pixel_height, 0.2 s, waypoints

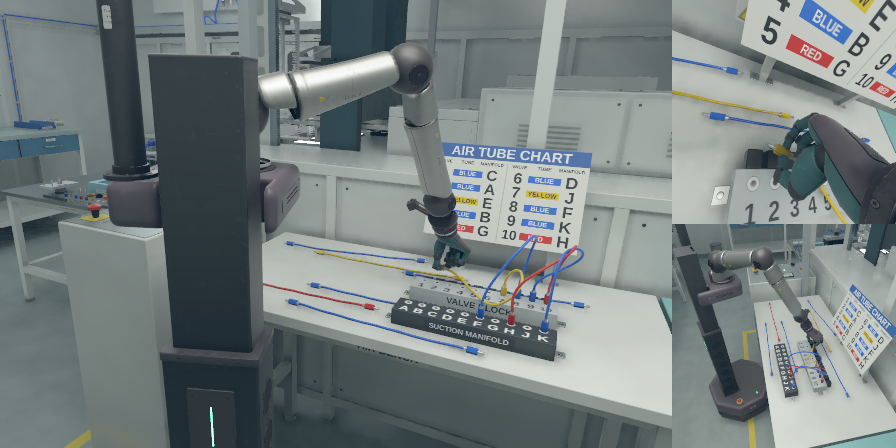R 303 496 1207, -16 99 -3, 75 14 65, 0, tips 18 35 105, 19 58 107, 6 44 63, -10 41 57, -22 41 51. Base. Camera 554, 1 29 96, 100 -2 0

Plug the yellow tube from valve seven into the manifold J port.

R441271059500500500499t501511495i501490495m500501500r499500500l500500500
